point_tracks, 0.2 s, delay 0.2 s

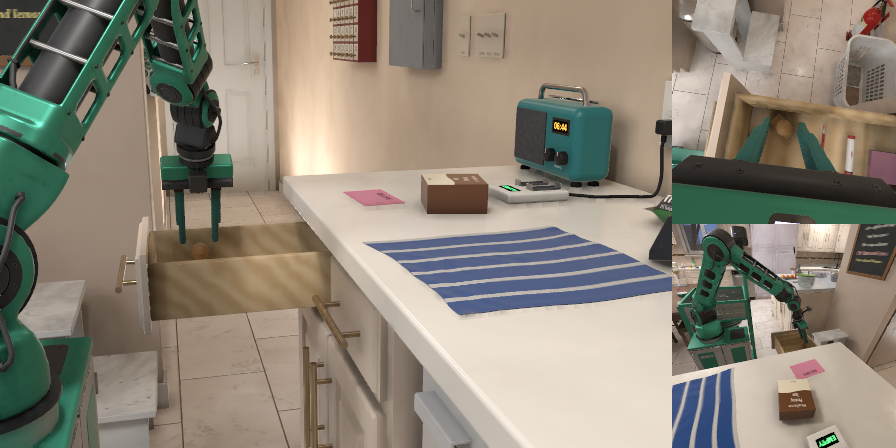R -269 21 1434, -8 83 55, 97 -6 22, 51. Camera 462, -1 -97 -24
0: (196.2, 180.7, 1.368)
1: (179.4, 234.7, 1.426)
2: (216.0, 232.6, 1.442)

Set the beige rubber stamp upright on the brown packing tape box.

0: (196.9, 201.8, 1.383)
1: (180.4, 254.4, 1.441)
2: (216.7, 252.0, 1.457)
